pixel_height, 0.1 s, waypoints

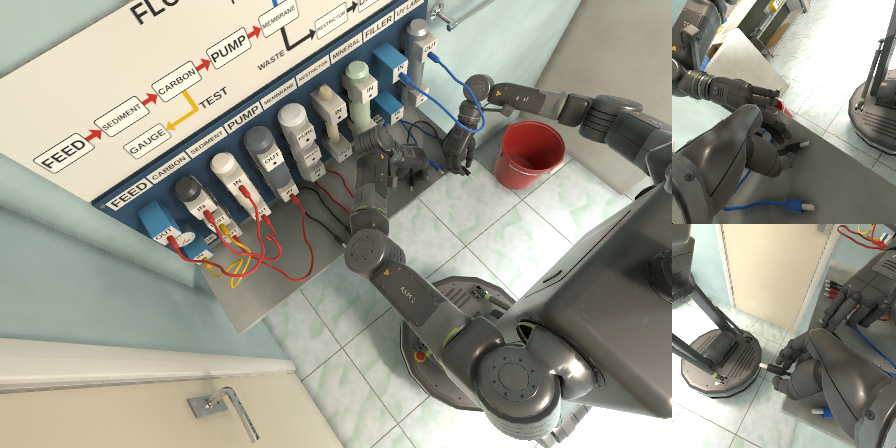R 269 966 546, 26 92 -30, -76 0 -65, 16, tips 15 31 124, 23 62 125, 7 61 125, -9 40 66, -21 39 60. L 112 941 508, 0 100 0, -98 0 -20, 21, tips 15 -29 124, 24 -65 125, 6 -65 125, -10 -40 66, -21 -39 59. Base. Camera 972, -10 92 37, 99 11 0

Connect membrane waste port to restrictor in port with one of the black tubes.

R463167006500499500492t500504500i500495500m500495500r500500500l500500500 L409179018500499500497t500498500i500503500m500502500r500500500l500500501 B500500500
